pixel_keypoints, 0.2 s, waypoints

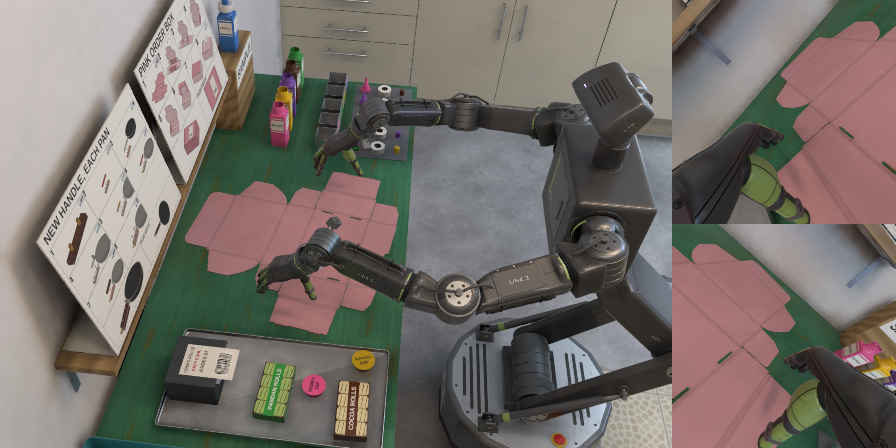R 9 -146 1943, 7 70 71, -99 -5 14, 96, tips 15 -12 123, 21 106 124, 4 106 125, -13 107 122, -28 104 102. L -109 153 1642, 4 72 70, 92 24 -31, 96, tips 15 12 123, 21 -106 124, 4 -106 125, -13 -107 122, -28 -104 102. Base. Camera 2160, 2 -69 -72

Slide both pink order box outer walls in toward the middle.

R499371501522423501482420501t500500500r500500500l500500500 L446544506472606505429585505 B500500500
